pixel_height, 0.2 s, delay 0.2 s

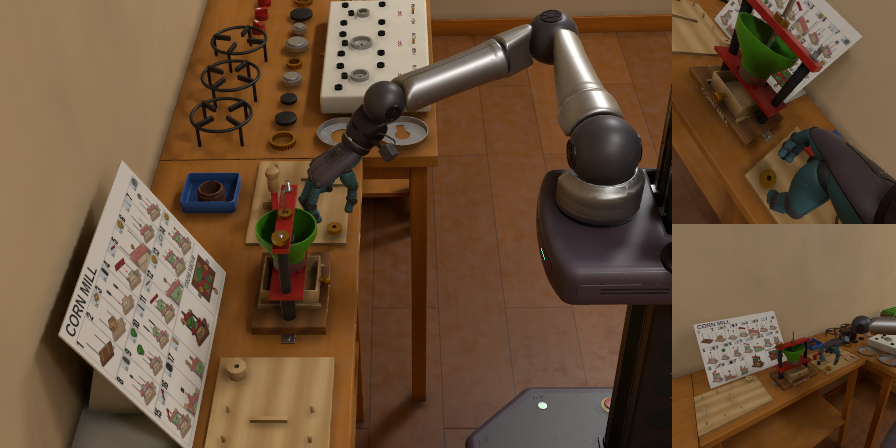R -68 1217 1546, 0 100 0, -95 0 -30, 47, tips 15 16 124, 24 78 125, 7 78 125, -10 40 66, -21 39 60. Base. Camera 1279, -3 63 78, 100 5 0

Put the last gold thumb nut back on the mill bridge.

R332212056500500500501t500499500i500500500m500500500r500500500l499500500 B500500500
